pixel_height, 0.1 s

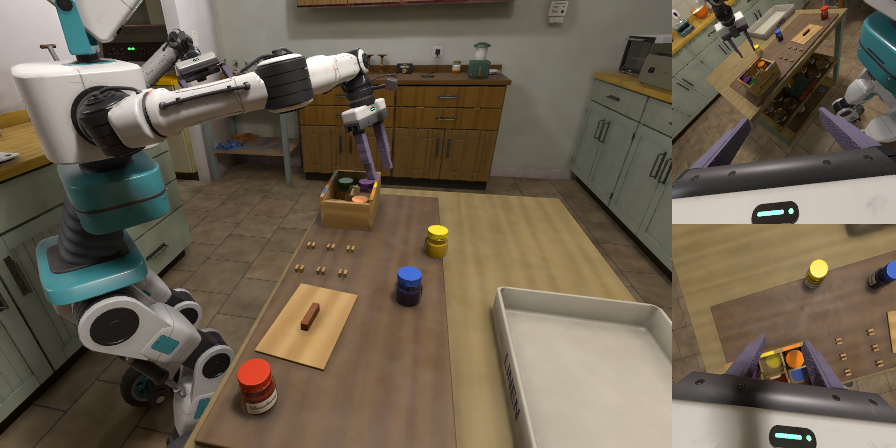R 105 332 894, 26 96 -12, -59 6 -80, 68. L -373 206 1214, 55 65 -53, -80 22 -56, 128. Base. Camera 503, -1 48 88, 100 2 0

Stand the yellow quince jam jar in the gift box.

R393176166494486491500 L220099297500500500500 B500500500
